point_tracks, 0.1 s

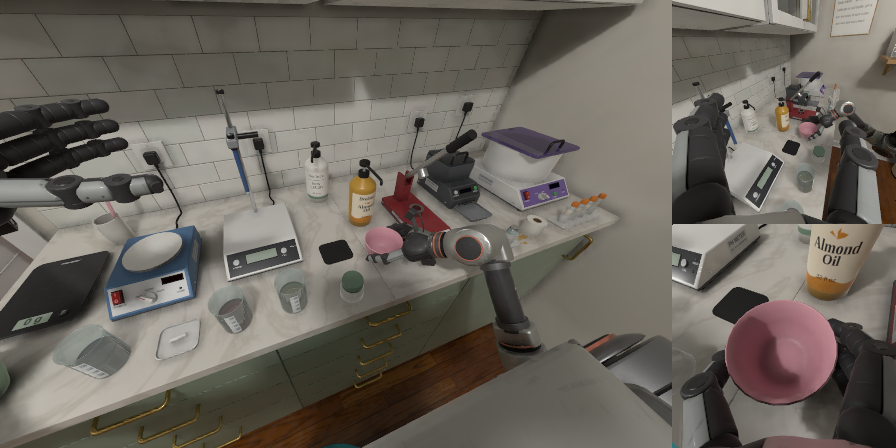R 136 60 633, -62 8 78, 65 -50 57, 96, tips 0 -61 145, 23 54 146, 0 53 147, -23 51 147. L -234 -77 241, 69 -42 58, 71 56 -43, 126, tips 0 76 145, 23 -74 147, 0 -74 147, -23 -74 147. Camera 504, 0 -75 -66
0: (422.3, 244.0, 0.540)
1: (371.6, 256.3, 0.600)
2: (393.2, 233.4, 0.666)
3: (0.000, -0.061, 0.145)
4: (0.023, 0.054, 0.146)
5: (0.000, 0.053, 0.147)
6: (-0.023, 0.051, 0.147)
10: (-79.3, 187.9, 0.171)
11: (140.4, 183.9, 0.210)
12: (101.1, 126.0, 0.273)
13: (0.000, 0.076, 0.145)
14: (0.023, -0.074, 0.147)
15: (0.000, -0.074, 0.147)
16: (-0.023, -0.074, 0.147)

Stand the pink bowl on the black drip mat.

0: (422.1, 243.4, 0.539)
1: (373.1, 253.9, 0.604)
2: (391.5, 234.5, 0.660)
3: (0.000, -0.052, 0.146)
4: (0.023, 0.049, 0.147)
5: (0.000, 0.049, 0.147)
6: (-0.023, 0.047, 0.147)
10: (-79.5, 187.9, 0.171)
11: (140.4, 184.0, 0.210)
12: (101.1, 126.0, 0.273)
